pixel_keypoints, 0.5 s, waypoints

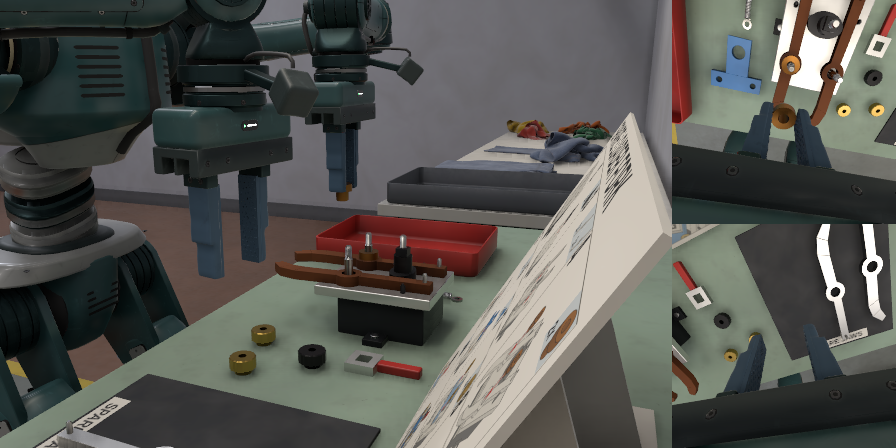R -85 25 501, 1 97 24, -54 21 -81, 41. L 9 -55 763, 2 97 23, -42 22 -88, 24. Base. Camera 294, -2 -97 -24

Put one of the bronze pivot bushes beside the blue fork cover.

R389324500 L498343661494470666504463648 B500500500
